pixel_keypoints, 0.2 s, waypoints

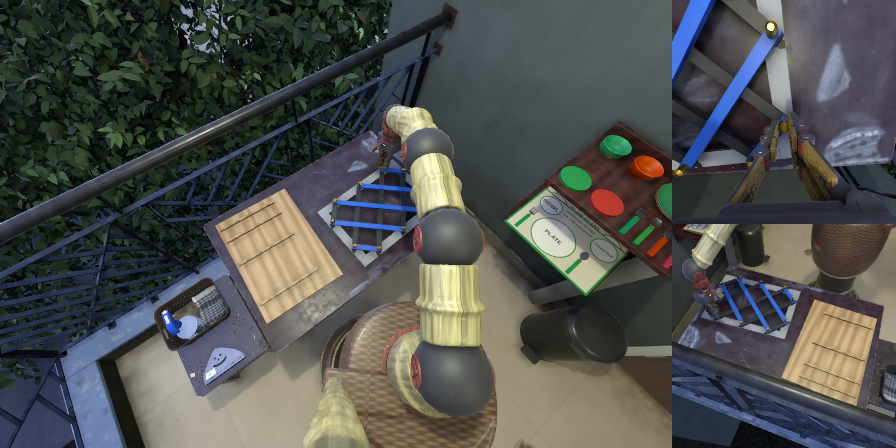R 208 -258 1234, 0 42 91, -56 -75 35, 14. Base. Camera 1682, 0 -42 -91

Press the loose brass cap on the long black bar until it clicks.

R551384500547414502545409498 B500500500
